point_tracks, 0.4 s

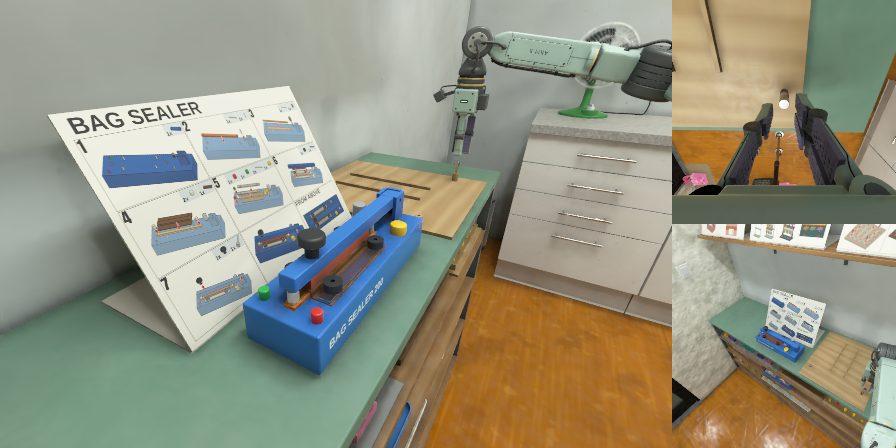R 330 -204 908, 0 90 44, 51 -38 77, 27. Base. Camera 323, 0 -89 -45
0: (466.7, 98.9, 0.855)
1: (456.8, 148.4, 0.890)
2: (460.9, 144.7, 0.926)
base: (0.000, 0.000, 0.000)

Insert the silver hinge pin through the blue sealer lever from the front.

0: (465.6, 108.2, 0.863)
1: (455.7, 156.8, 0.898)
2: (459.9, 152.9, 0.935)
